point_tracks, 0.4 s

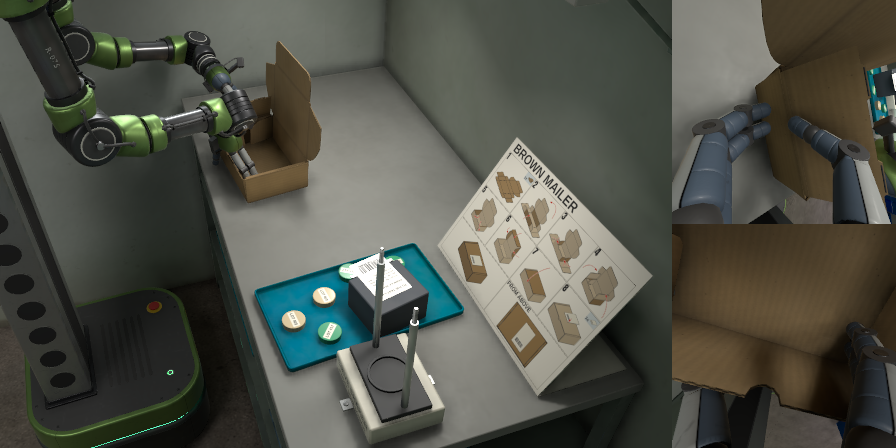R -259 -133 1668, 7 69 72, 74 45 -50, 126, tips 0 -76 146, 12 75 147, -12 75 146. L -239 -297 1754, 62 77 16, 9 14 -99, 18, tips 0 13 141, 12 -22 146, -12 -22 146. Base. Camera 1814, 0 -75 -66
0: (224.2, 133.8, 1.582)
1: (214.7, 159.6, 1.705)
2: (252.8, 182.9, 1.632)
3: (0.000, -0.076, 0.146)
4: (0.012, 0.075, 0.147)
5: (-0.012, 0.075, 0.146)
10: (216.7, 76.3, 1.735)
11: (245.5, 112.0, 1.735)
12: (246.2, 112.4, 1.773)
13: (0.000, 0.013, 0.141)
14: (0.012, -0.022, 0.146)
15: (-0.012, -0.022, 0.146)
base: (0.000, 0.000, 0.000)

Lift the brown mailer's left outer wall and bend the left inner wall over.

0: (225.7, 142.7, 1.586)
1: (213.1, 164.1, 1.708)
2: (250.2, 190.8, 1.648)
3: (0.000, -0.075, 0.146)
4: (0.012, 0.074, 0.147)
5: (-0.012, 0.028, 0.153)
10: (221.1, 94.5, 1.685)
11: (256.4, 128.9, 1.724)
12: (249.6, 118.6, 1.785)
13: (0.000, 0.047, 0.148)
14: (0.012, -0.028, 0.147)
15: (-0.012, -0.028, 0.147)
